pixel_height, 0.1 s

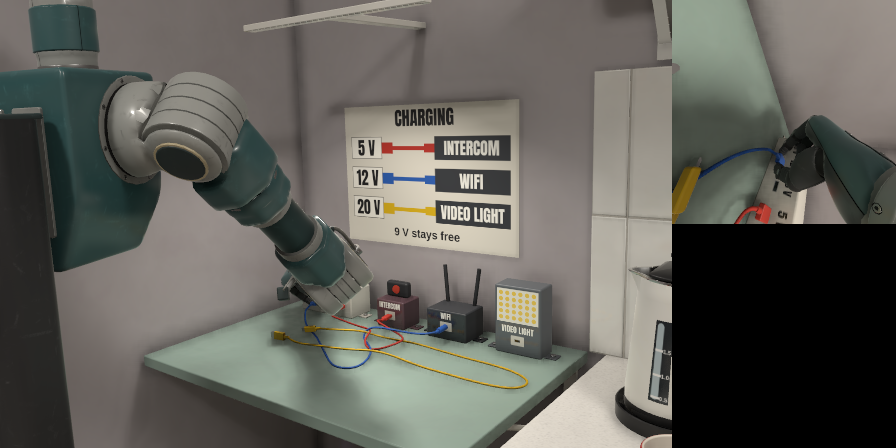R -71 421 1447, 41 76 50, -75 -2 66, 6, tips 13 33 123, 15 62 126, 7 45 62, -10 44 56, -22 42 50. Base. Camera 455, -1 17 99, 100 5 0

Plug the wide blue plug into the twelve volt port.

R312300035500500500502t500498500i500501499m500500500r500500500l500500500 B500500500
